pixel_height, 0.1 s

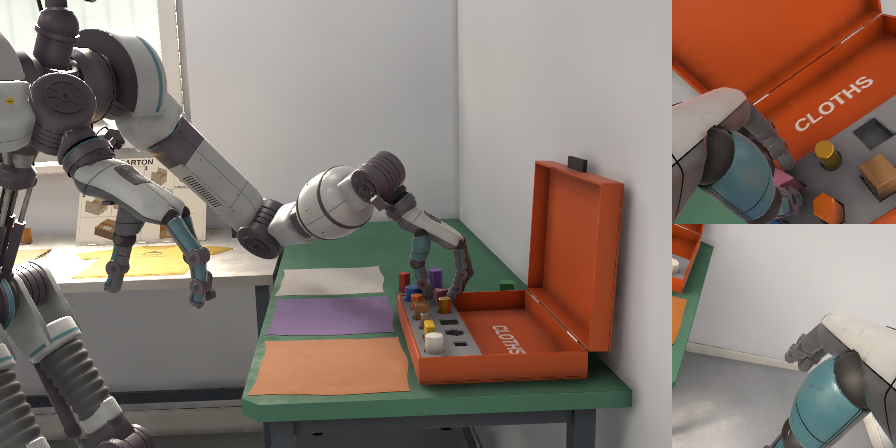R -242 238 914, 0 100 0, 91 0 -41, 119, tips 21 -14 152, 30 130 154, 6 130 155. L 188 390 1371, -1 100 -4, -100 -1 8, 22, tips 22 -37 154, 30 -79 155, 6 -79 154. Camera 461, -1 18 98, 100 4 0

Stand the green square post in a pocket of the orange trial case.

R156284223t500500500i500500500 L439287077500500500501t500501500i500499500m500499500
